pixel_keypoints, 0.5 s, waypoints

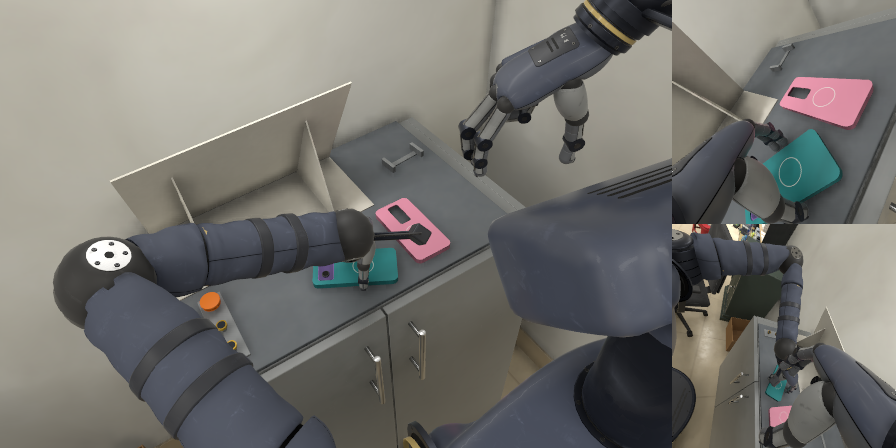R 202 -73 551, 13 68 72, -99 8 10, 77, tips 15 1 124, 24 93 125, 6 93 126, -10 40 66, -22 39 59. L 48 69 909, 8 67 74, -1 74 -67, 78, tips 15 -1 125, 24 -95 125, 7 -94 125, -10 -43 56, -22 -42 51. Base. Camera 739, -12 -68 -72

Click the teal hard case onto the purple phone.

R704246499729392500641404499t500500500i500500500m500499500r500500500l500500500 L518480493522580495522523490t500496500i500507500m500506500r500503510l501503509 B500500500
